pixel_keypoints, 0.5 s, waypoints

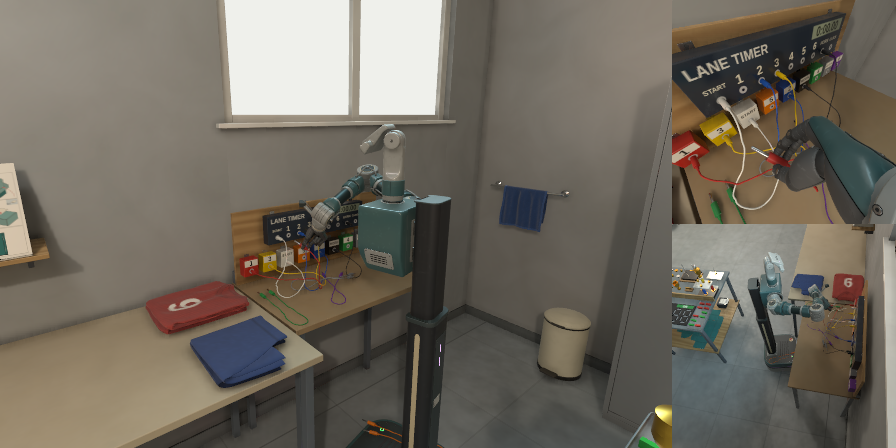R -132 94 1711, -55 78 30, 36 -10 93, 9, tips 15 33 124, 25 57 126, 6 58 125, -10 43 55, -22 42 50. Base. Camera 1556, 0 -96 -26

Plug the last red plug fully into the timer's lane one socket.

R476489553457511563459511555t502520492i497489496m500492496r500500500l501499500 B500500500
